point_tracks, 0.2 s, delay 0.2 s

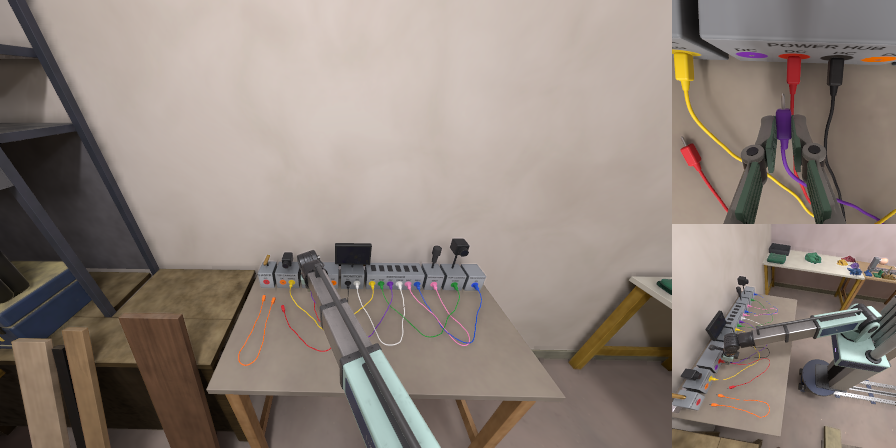R -108 286 1042, -2 65 76, 100 -3 5, 13. Base. Camera 1691, 0 -86 -50
0: (309.0, 273.9, 0.951)
1: (307.2, 287.0, 1.042)
2: (314.5, 286.7, 1.043)
base: (0.000, 0.000, 0.000)

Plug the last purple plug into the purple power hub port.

0: (301.0, 273.8, 0.987)
1: (301.8, 286.3, 1.079)
2: (306.1, 286.3, 1.079)
